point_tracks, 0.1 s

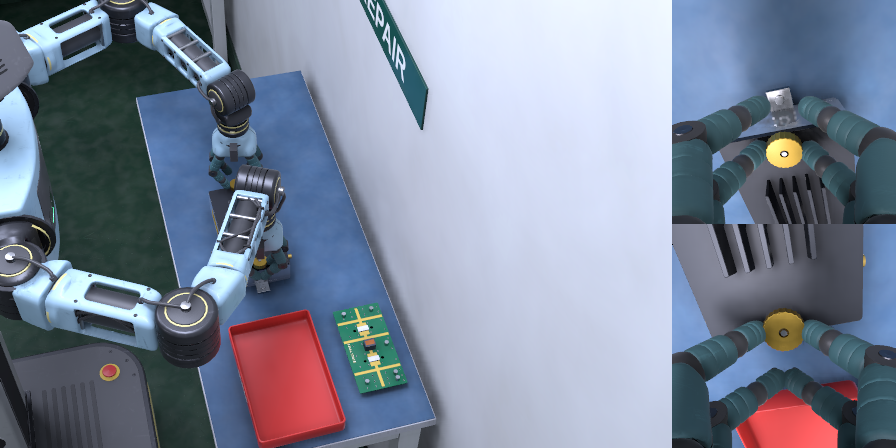R -139 80 1863, -4 64 77, 99 -5 9, 20, tips 19 -18 130, 19 18 131, -19 6 127, -19 -6 127. L -195 -95 2006, -3 64 77, 100 -2 6, 18, tips 19 17 131, 19 -17 131, -19 -19 132, -19 20 132. Base. Camera 2349, 3 -64 -77
0: (257.8, 224.5, 1.771)
1: (248.1, 267.2, 1.861)
2: (270.2, 266.0, 1.865)
3: (0.019, -0.018, 0.130)
4: (0.019, 0.018, 0.131)
5: (-0.019, 0.006, 0.127)
6: (-0.019, -0.006, 0.127)
10: (232.7, 131.6, 1.915)
11: (245.3, 174.8, 2.008)
12: (226.1, 175.1, 2.005)
13: (0.019, 0.017, 0.131)
14: (0.019, -0.017, 0.131)
15: (-0.019, -0.019, 0.132)
16: (-0.019, 0.020, 0.132)
base: (0.000, 0.000, 0.000)

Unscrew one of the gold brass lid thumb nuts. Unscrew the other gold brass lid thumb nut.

0: (263.8, 222.0, 1.775)
1: (260.0, 267.9, 1.861)
2: (270.5, 260.2, 1.873)
3: (0.018, -0.007, 0.126)
4: (0.019, -0.001, 0.123)
5: (-0.019, 0.000, 0.123)
6: (-0.019, 0.001, 0.124)
10: (226.6, 133.2, 1.912)
11: (237.4, 172.0, 2.012)
12: (222.0, 181.0, 1.996)
13: (0.019, 0.016, 0.131)
15: (-0.019, -0.011, 0.130)
16: (-0.019, 0.011, 0.129)
